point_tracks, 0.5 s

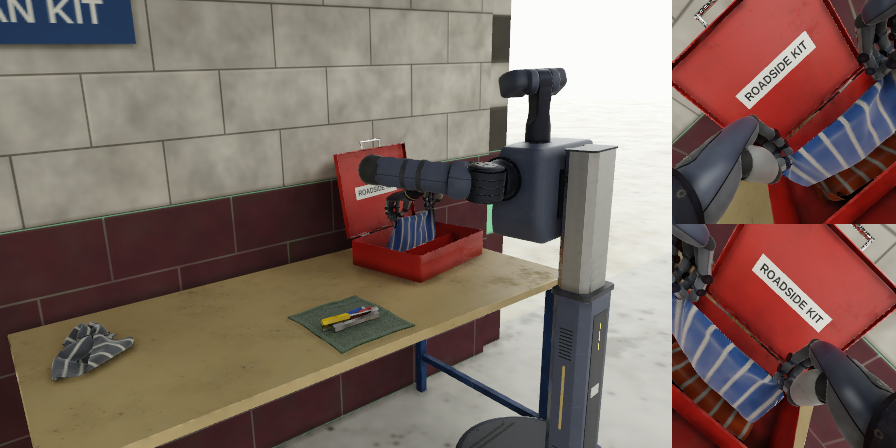R 380 -66 2187, -19 90 40, -81 -37 45, 0, tips 16 52 120, 24 55 125, 4 53 123, -13 51 122, -28 53 109. L 235 -24 2050, -11 87 47, 54 45 -71, 0, tips 17 -46 122, 21 -59 126, 4 -51 123, -12 -50 121, -28 -52 110. Base. Camera 697, -4 -97 -25
0: (437.0, 179.0, 2.139)
1: (431.3, 207.6, 2.183)
2: (426.9, 205.8, 2.192)
3: (0.016, 0.052, 0.120)
4: (0.024, 0.055, 0.125)
5: (0.004, 0.053, 0.123)
6: (-0.013, 0.051, 0.122)
7: (-0.028, 0.053, 0.109)
10: (402.5, 187.9, 1.993)
11: (398.8, 217.8, 2.043)
12: (395.5, 215.4, 2.057)
13: (0.017, -0.046, 0.122)
14: (0.021, -0.059, 0.126)
15: (0.004, -0.051, 0.123)
16: (-0.012, -0.050, 0.121)
17: (-0.028, -0.052, 0.110)
base: (0.000, 0.000, 0.000)

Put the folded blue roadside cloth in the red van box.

0: (441.8, 185.3, 2.130)
1: (436.6, 214.0, 2.172)
2: (432.1, 212.3, 2.181)
3: (0.019, 0.068, 0.111)
4: (0.020, 0.040, 0.118)
5: (0.004, 0.048, 0.121)
7: (-0.028, 0.054, 0.109)
10: (408.0, 194.7, 1.984)
11: (404.6, 224.9, 2.031)
12: (401.2, 222.6, 2.046)
13: (0.019, -0.068, 0.110)
14: (0.020, -0.040, 0.118)
15: (0.004, -0.047, 0.121)
16: (-0.013, -0.050, 0.121)
17: (-0.027, -0.052, 0.110)
